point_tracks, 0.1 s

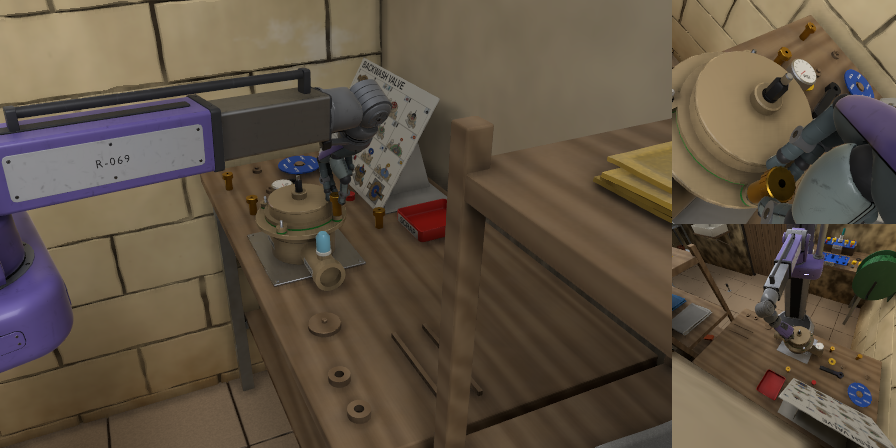R 0 -57 1224, 9 91 41, -55 -30 78, 19, tips 15 29 122, 24 63 123, 6 63 122, -8 28 68, -16 30 59. Base. Camera 694, -4 -87 -49
0: (329.8, 137.2, 1.174)
1: (340.6, 197.3, 1.208)
2: (329.9, 192.2, 1.239)
3: (0.015, 0.029, 0.122)
4: (0.024, 0.063, 0.123)
5: (0.006, 0.063, 0.122)
6: (-0.008, 0.028, 0.068)
7: (-0.016, 0.030, 0.059)
base: (0.000, 0.000, 0.000)

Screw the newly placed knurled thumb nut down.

0: (332.2, 136.8, 1.175)
1: (335.4, 196.8, 1.213)
2: (334.8, 192.5, 1.235)
3: (0.017, 0.046, 0.116)
4: (0.022, 0.055, 0.121)
5: (0.005, 0.056, 0.119)
6: (-0.008, 0.028, 0.064)
7: (-0.016, 0.030, 0.057)
